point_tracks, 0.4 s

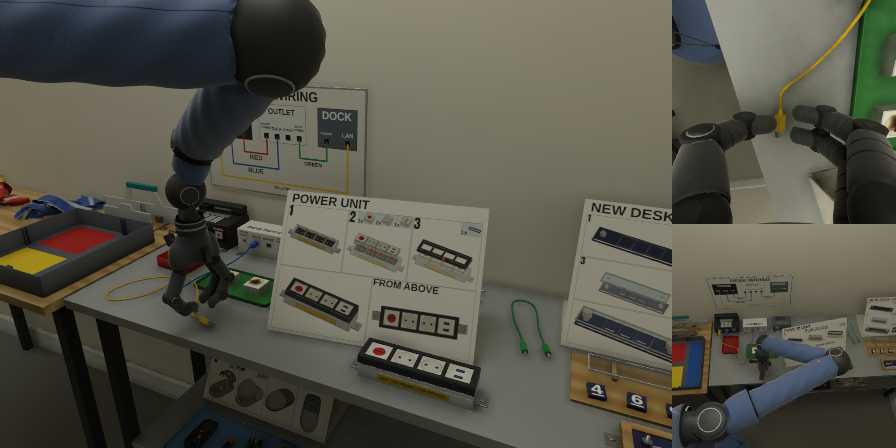R -290 178 1034, 1 92 38, 62 -30 73, 16, tips 0 -20 158, 15 18 160, -15 18 160. Base. Camera 593, 0 -92 -38
0: (193.7, 255.8, 0.988)
1: (193.4, 309.4, 1.021)
2: (206.9, 302.3, 1.047)
3: (0.000, -0.020, 0.158)
4: (0.015, 0.018, 0.160)
5: (-0.015, 0.018, 0.160)
base: (0.000, 0.000, 0.000)

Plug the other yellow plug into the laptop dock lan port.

0: (193.2, 257.0, 0.988)
1: (192.9, 310.5, 1.021)
2: (206.4, 303.4, 1.047)
